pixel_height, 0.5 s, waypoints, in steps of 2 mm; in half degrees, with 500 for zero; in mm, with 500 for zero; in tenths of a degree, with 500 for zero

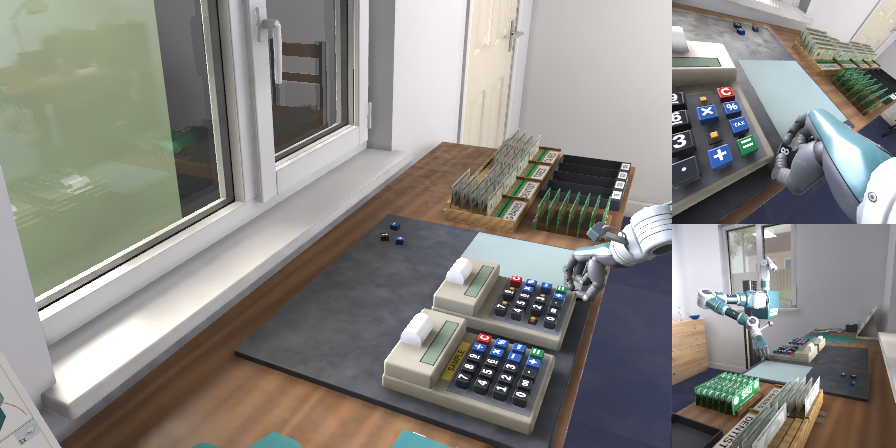R 469 640 1042, -25 97 -5, -20 0 98, 7, tips 18 31 107, 18 61 108, 6 44 70, -10 40 62, -21 40 56. Base. Camera 1413, -1 42 91, 100 1 0

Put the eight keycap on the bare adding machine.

R570272415500516500493t499505497i501494497m500500495r500501496l500500497 B500500500
